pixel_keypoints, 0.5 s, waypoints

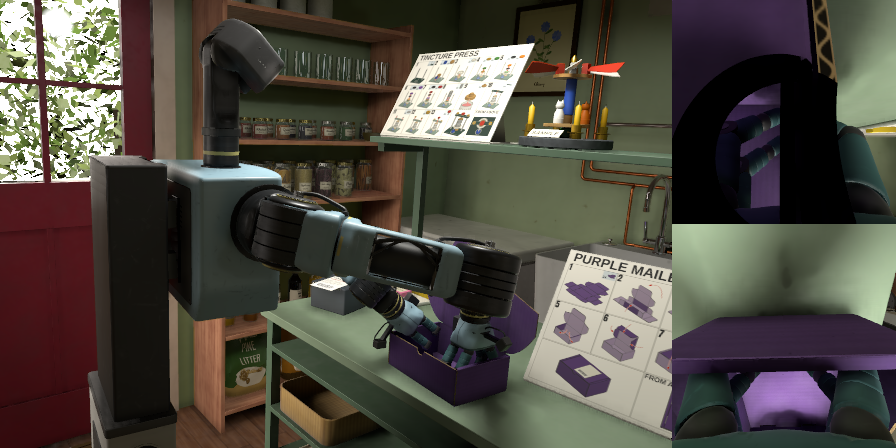R 266 317 1091, -4 98 19, -86 6 -50, 40, tips 18 -30 131, 19 27 131, -19 30 131, -19 -31 131. L 210 260 1237, 63 59 51, -50 -19 84, 4, tips 19 14 127, 19 -6 124, -19 -4 127, -19 15 128. Base. Camera 518, 4 -98 -18

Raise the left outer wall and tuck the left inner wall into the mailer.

R636656500643735502618746498t500499501i500506501m500500501r500500501 L559632504587669500592673505t500496499i500496503m500516492r500488496 B500500500
